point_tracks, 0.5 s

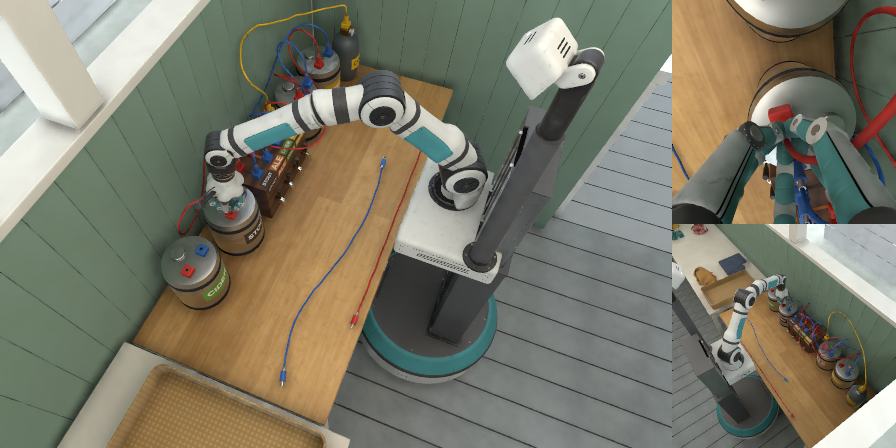R -310 -53 1374, -10 51 85, -5 -86 51, 7, tips 0 -8 148, 11 -4 148, 7 11 147, -6 11 148, -13 -4 149. Base. Camera 1395, 0 -51 -86
0: (223.5, 179.8, 1.272)
1: (227.1, 208.4, 1.367)
2: (227.7, 200.5, 1.381)
3: (0.000, -0.008, 0.148)
4: (0.011, -0.004, 0.148)
5: (0.007, 0.011, 0.147)
6: (-0.006, 0.011, 0.148)
7: (-0.013, -0.004, 0.149)
base: (0.000, 0.000, 0.000)

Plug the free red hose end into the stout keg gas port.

0: (222.9, 179.2, 1.273)
1: (227.0, 206.8, 1.370)
2: (227.4, 201.0, 1.380)
3: (0.000, -0.011, 0.144)
4: (0.007, 0.000, 0.144)
5: (0.003, 0.002, 0.145)
6: (-0.005, 0.004, 0.144)
7: (-0.004, 0.000, 0.143)
